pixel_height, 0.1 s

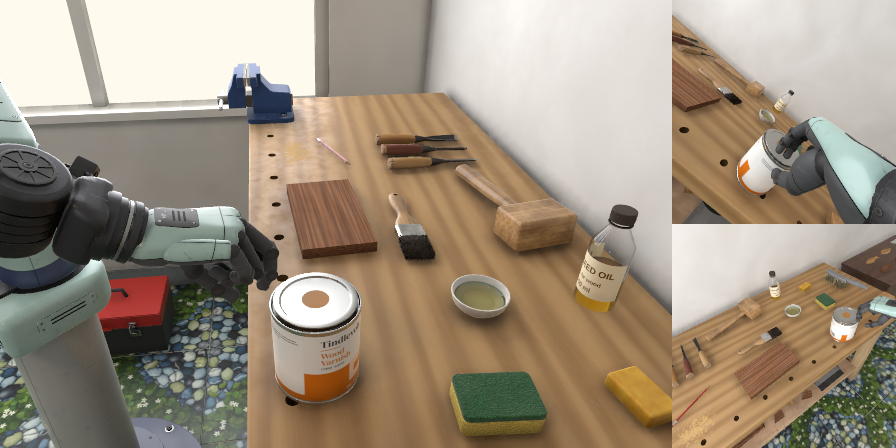R -100 362 453, 37 92 12, 87 -39 29, 21, tips 15 29 124, 24 65 126, 6 65 125, -10 40 66, -22 39 60. Camera 510, 0 53 85, 100 -1 0

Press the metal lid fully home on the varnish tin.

R256277156492500523501t500500500i500501500m500500500r500500500l500500500
